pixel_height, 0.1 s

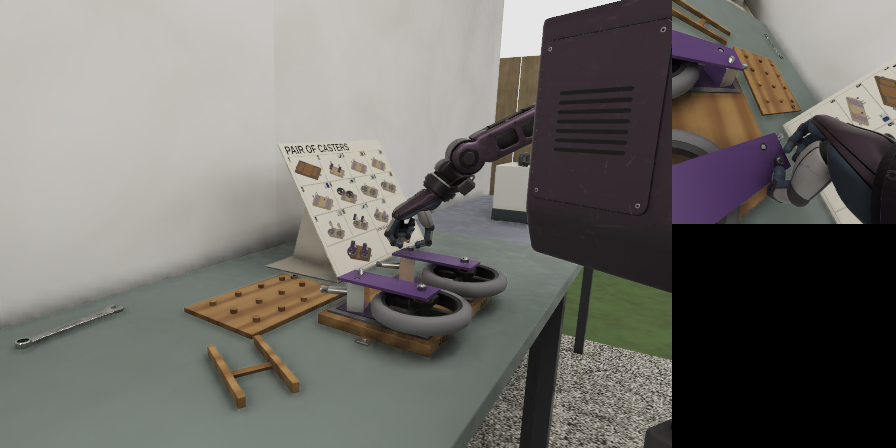R 142 230 861, 1 100 0, -100 1 9, 11, tips 14 23 90, 14 56 92, 6 36 62, -8 34 55, -18 33 50. Base. Camera 307, 0 21 98, 100 -1 0

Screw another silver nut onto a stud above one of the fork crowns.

R408248076500473500499i500501499m500500500r500500500l500499501 B500500500
